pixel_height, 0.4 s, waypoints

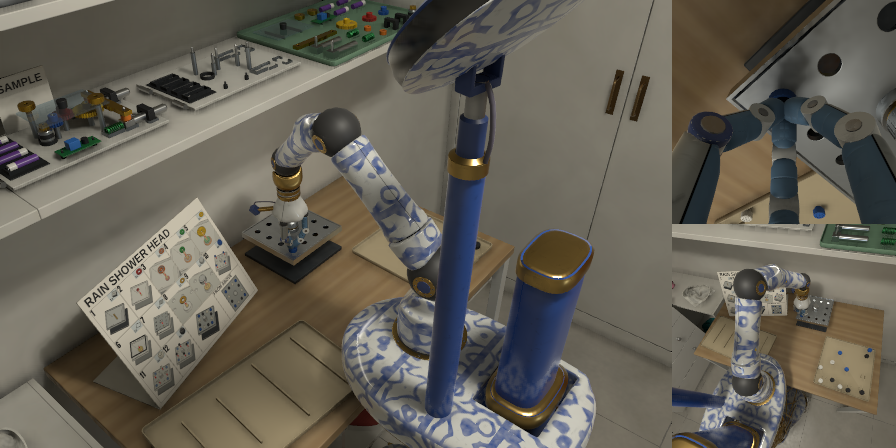R -136 1004 1304, -1 100 0, 37 0 93, 0, tips 0 -7 147, 7 4 147, -6 4 148. Base. Camera 1118, -1 59 81, 100 2 0

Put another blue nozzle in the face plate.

R338224145500500500532t500483499i514509499m485509499 B500500500
